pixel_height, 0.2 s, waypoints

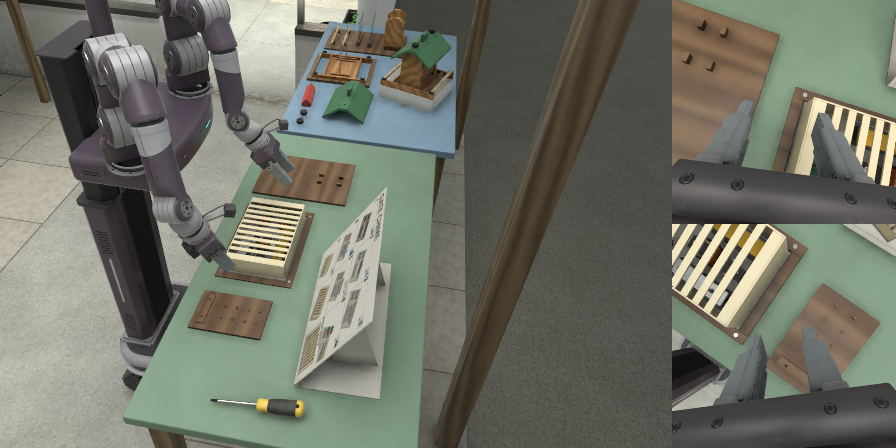R -225 929 908, 35 91 24, 57 0 -82, 38. L -98 946 1280, 60 80 -3, -4 -1 -100, 60. Base. Camera 1074, 3 66 75, 100 -5 0

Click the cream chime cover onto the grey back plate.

R223259144500498499500 L312155120500460504500 B500499500
